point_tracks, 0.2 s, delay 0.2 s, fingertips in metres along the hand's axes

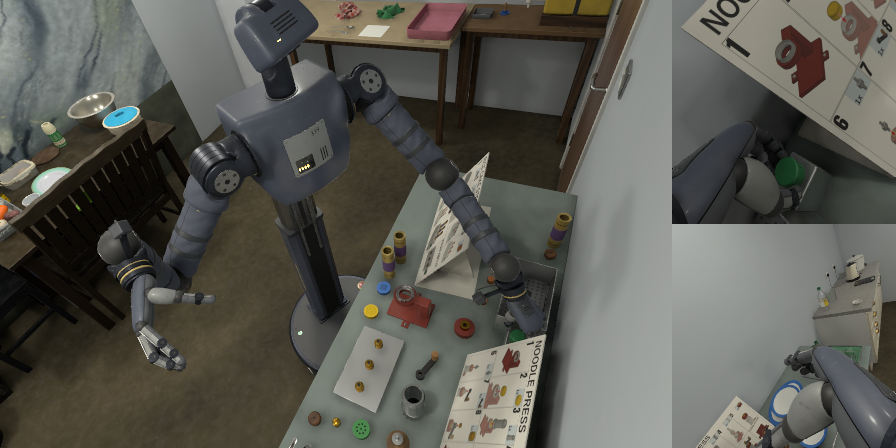R -245 180 672, 93 35 8, -23 75 -63, 96, tips 15 -12 123, 21 106 124, 4 106 125, -13 107 122, -28 104 102. L 499 306 1067, 15 65 75, -51 -59 62, 23, tips 16 -20 124, 16 -74 126, 6 -43 67, -10 -40 60, -22 -40 54. Base. Camera 1963, -15 -65 -74
0: (125.7, 304.0, 0.662)
1: (208.0, 298.3, 0.709)
2: (177.3, 359.8, 0.636)
3 thumb: (0.015, -0.012, 0.123)
4 index: (0.021, 0.106, 0.124)
5 middle: (0.004, 0.106, 0.125)
6 ring: (-0.013, 0.107, 0.122)
7 little: (-0.028, 0.104, 0.102)
10: (526.5, 313.8, 0.977)
11: (510.6, 328.5, 1.080)
12: (523.3, 340.7, 1.053)
13 thumb: (0.016, -0.020, 0.124)
14 index: (0.016, -0.074, 0.126)
15 middle: (0.006, -0.043, 0.067)
16 ring: (-0.010, -0.040, 0.060)
17 little: (-0.022, -0.040, 0.054)
base: (0.000, 0.000, 0.000)

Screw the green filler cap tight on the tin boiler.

0: (125.4, 304.3, 0.662)
1: (207.7, 298.5, 0.708)
2: (177.1, 360.1, 0.636)
10: (526.6, 313.9, 0.976)
11: (508.1, 333.1, 1.072)
12: (526.3, 336.3, 1.059)
13 thumb: (0.015, -0.019, 0.124)
14 index: (0.016, -0.075, 0.126)
15 middle: (0.006, -0.043, 0.073)
16 ring: (-0.010, -0.040, 0.064)
17 little: (-0.021, -0.039, 0.058)
